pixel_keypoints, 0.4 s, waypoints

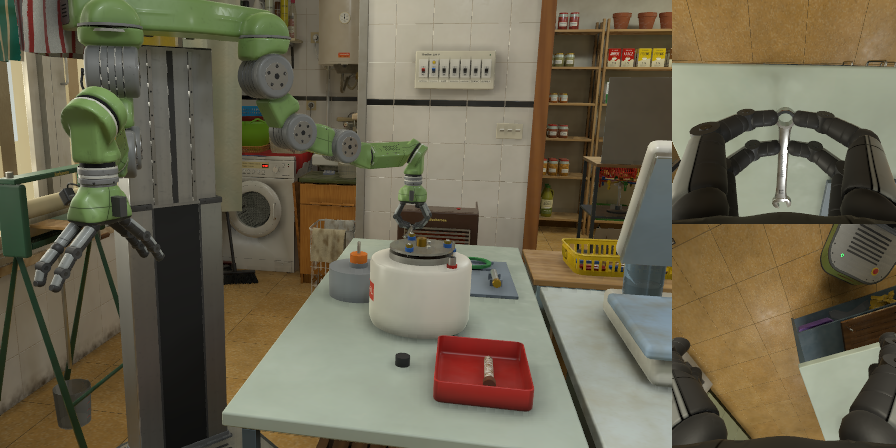R -373 84 983, -2 98 21, 49 -17 86, 126, tips 19 -100 127, 18 102 129, -18 102 129, -18 -102 129. L 251 16 2027, -1 98 21, 98 5 -20, 13, tips 18 16 130, 18 -14 130, -18 -11 130, -18 12 129. Base. Camera 503, 1 -98 -21

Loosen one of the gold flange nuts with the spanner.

R265467500231594500304560500t500499499i500500500m500500500r500500500 L605443428607500429600499429t500488493i500519488m500518488r500482489 B500500500
